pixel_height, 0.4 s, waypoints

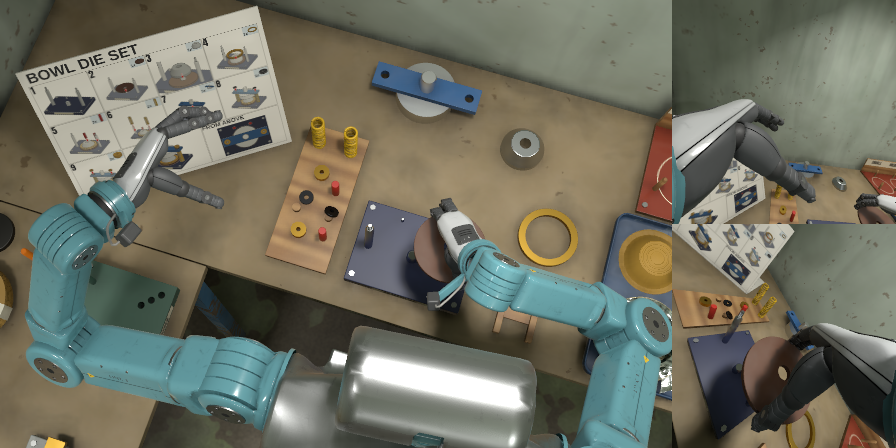R 170 1305 333, 0 100 -1, -22 1 97, 96, tips 15 -17 120, 21 111 121, 4 109 124. L -178 1030 388, 84 53 16, 5 22 -98, 96, tips 15 12 123, 21 -106 124, 4 -106 125. Base. Camera 1489, -1 96 28, 100 1 0

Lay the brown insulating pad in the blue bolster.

R414244117501538501500t499504501i500495502m500495501 L213158460500500500500 B500500500
